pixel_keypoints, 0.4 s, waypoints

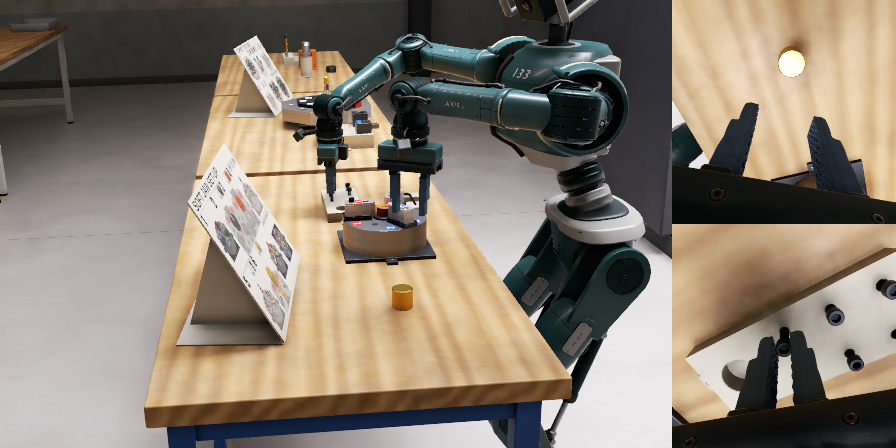R -12 -93 2239, 3 95 32, 16 -32 93, 12. L 137 -31 1624, 2 95 31, -91 -11 40, 42. Base. Camera 692, -2 -95 -32

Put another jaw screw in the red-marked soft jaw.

R498343467498416470500413465 L572380500 B500500500
